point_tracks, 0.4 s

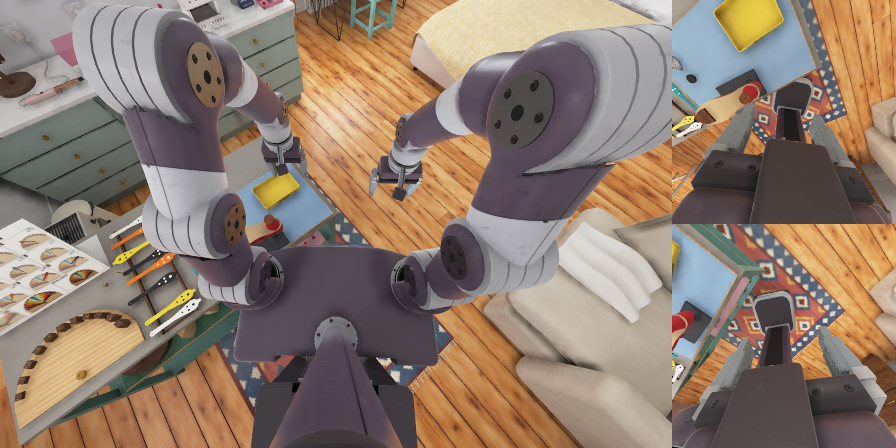R 153 -95 633, 0 36 93, 100 2 -1, 94. L -140 -158 676, 0 36 93, 100 1 -1, 79. Base. Camera 1776, 0 -36 -93
0: (400.7, 163.3, 0.522)
1: (368.9, 188.9, 0.634)
2: (409.3, 189.6, 0.633)
10: (279.5, 142.7, 0.564)
11: (305.2, 170.7, 0.675)
12: (272.2, 170.2, 0.676)
base: (0.000, 0.000, 0.000)

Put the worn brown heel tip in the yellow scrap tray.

0: (400.9, 163.0, 0.522)
1: (369.1, 188.6, 0.634)
2: (409.5, 189.4, 0.634)
10: (270.7, 159.6, 0.593)
11: (294.4, 181.5, 0.707)
12: (267.3, 185.0, 0.703)
